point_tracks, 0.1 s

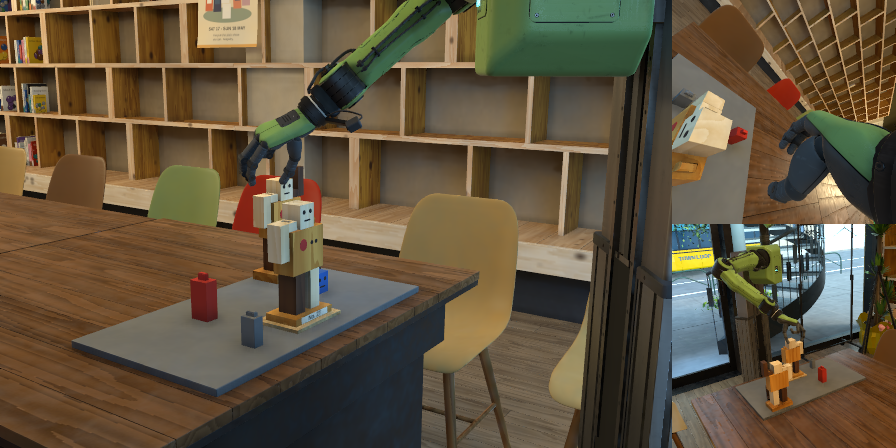R -129 -87 1369, -29 81 50, -87 0 -50, 52, tips 15 13 124, 24 80 125, 6 80 125, -10 40 66. Base. Camera 470, 0 -98 -21
0: (282.9, 120.7, 1.308)
1: (283.6, 177.4, 1.387)
2: (249.0, 176.1, 1.351)
3: (0.015, 0.013, 0.124)
4: (0.024, 0.080, 0.125)
5: (0.006, 0.080, 0.125)
6: (-0.010, 0.040, 0.066)
base: (0.000, 0.000, 0.000)

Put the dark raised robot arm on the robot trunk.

0: (286.5, 125.1, 1.326)
1: (289.4, 180.9, 1.404)
2: (253.6, 177.6, 1.378)
6: (-0.010, 0.041, 0.065)
